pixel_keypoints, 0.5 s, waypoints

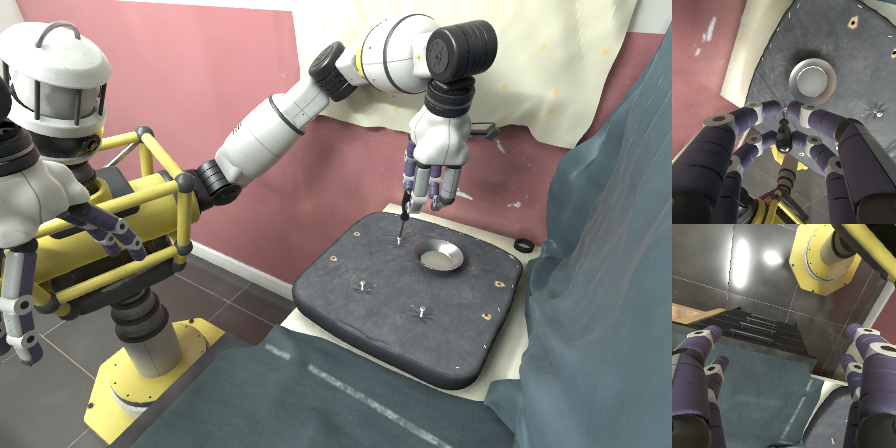R -444 115 627, 0 82 58, 24 -56 79, 202, tips 29 -117 235, 29 116 235, -29 116 235, -29 -116 235. L 204 -64 856, 0 65 76, -2 76 -65, 11, tips 29 19 235, 29 -18 235, -29 -22 235, -29 24 235. Camera 672, 0 -82 -58

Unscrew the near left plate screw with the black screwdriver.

R210515500182677500287538500i500500500m500500500r500500500 L592406482575473485588464478t500500500i500500500m500548474r500450474
